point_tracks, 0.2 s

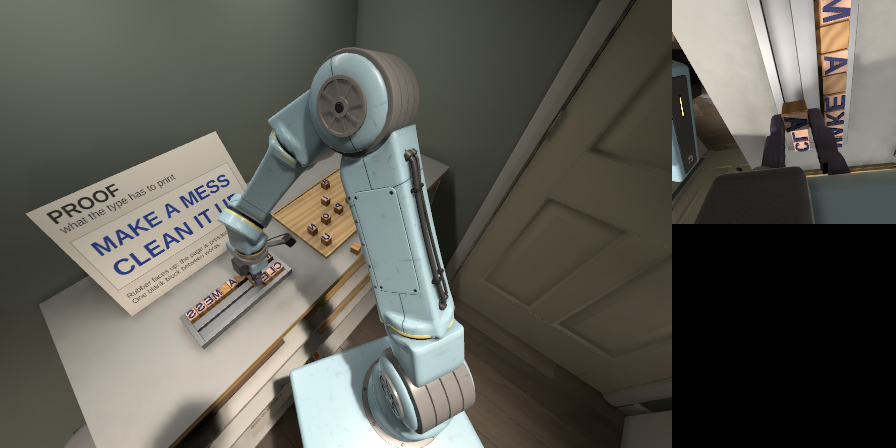R -192 132 645, -9 74 67, -75 -49 45, 25. Head -18 49. Camera 646, 0 -66 -75
0: (249.5, 243.4, 0.565)
1: (261.5, 282.9, 0.635)
2: (250.2, 272.1, 0.655)
head: (-0.320, 0.851)

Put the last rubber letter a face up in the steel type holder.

0: (251.1, 247.3, 0.575)
1: (259.5, 282.7, 0.651)
2: (254.5, 278.0, 0.660)
